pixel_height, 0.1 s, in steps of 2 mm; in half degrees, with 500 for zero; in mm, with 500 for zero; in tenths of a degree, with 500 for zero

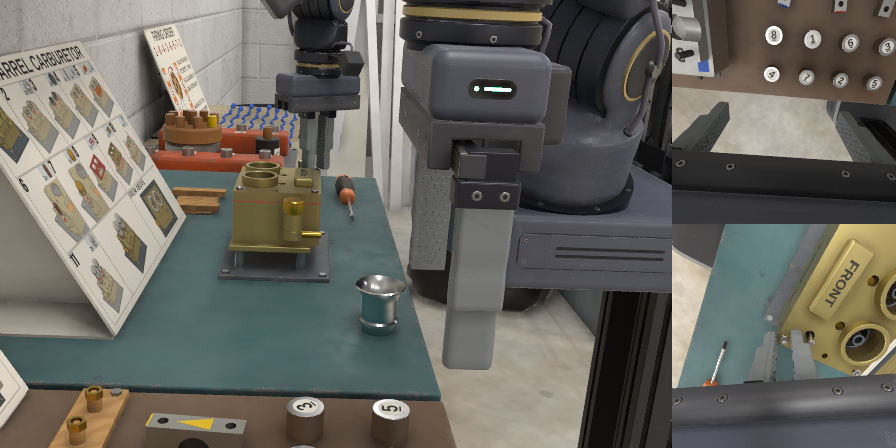R -18 226 1028, 0 100 0, -83 0 -56, 14. L 62 140 351, 0 100 0, -3 0 100, 110. Base. Camera 1128, 1 30 96, 100 -5 0

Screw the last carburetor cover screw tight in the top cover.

R314159451500447500500 L444286494500500500500 B500500500
